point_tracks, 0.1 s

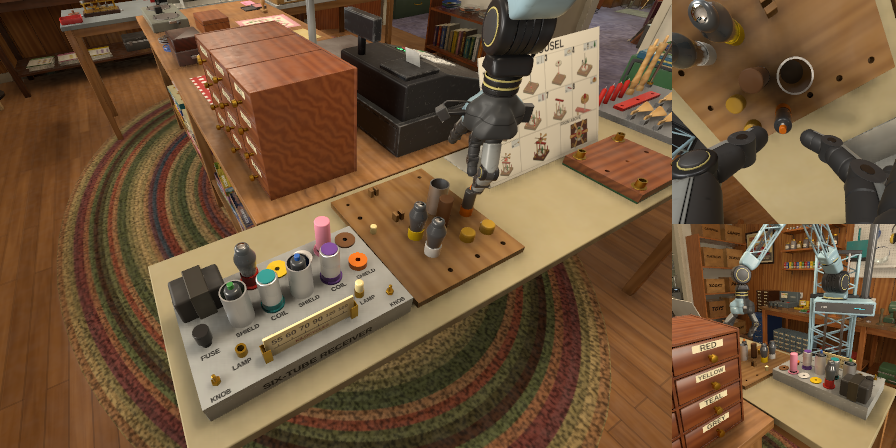R 287 -101 744, 3 73 68, 9 -68 73, 36, tips 0 -30 176, 30 125 157, 0 29 178, -30 122 159. Camera 560, -3 -73 -68
0: (489.9, 119.7, 0.662)
1: (477.5, 182.0, 0.724)
2: (472.4, 166.2, 0.764)
3: (0.000, -0.030, 0.176)
4: (0.030, 0.125, 0.157)
5: (0.000, 0.029, 0.178)
6: (-0.030, 0.122, 0.159)

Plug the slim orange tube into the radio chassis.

0: (488.8, 124.0, 0.667)
1: (476.7, 185.6, 0.728)
2: (471.5, 169.6, 0.769)
3: (0.000, -0.031, 0.176)
6: (-0.030, 0.125, 0.157)
